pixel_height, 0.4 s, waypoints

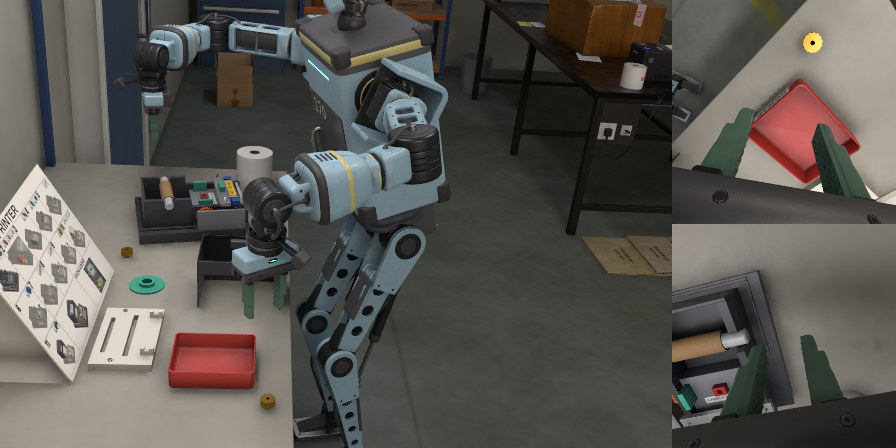R -434 758 2037, 0 100 1, -26 0 97, 30. L -76 784 1250, 0 100 1, -80 1 -60, 52. Base. Camera 959, 3 44 90, 100 -7 0

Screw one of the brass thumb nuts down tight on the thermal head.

R153132201 L266355105499429499500 B500500500
